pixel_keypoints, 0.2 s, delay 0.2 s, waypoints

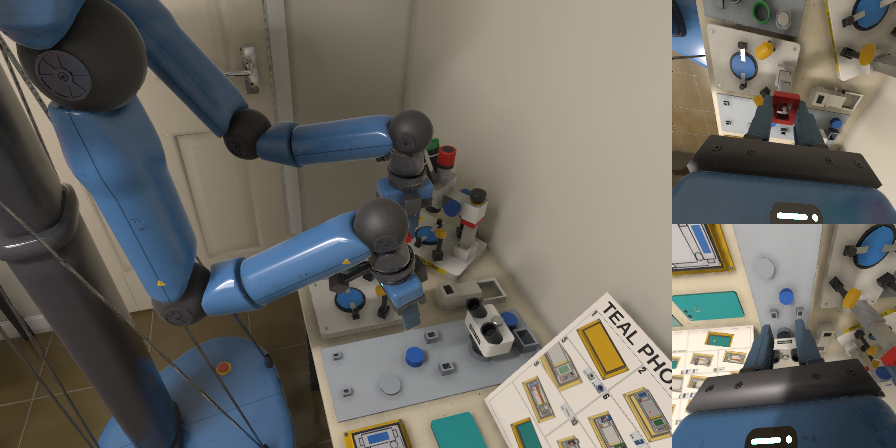R 120 151 774, 26 67 69, -35 -60 72, 31. L 129 16 902, 2 76 65, 97 -16 16, 31. Base. Camera 801, -1 -76 -65

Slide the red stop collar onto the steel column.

L568441506568512502558515507 B500501500
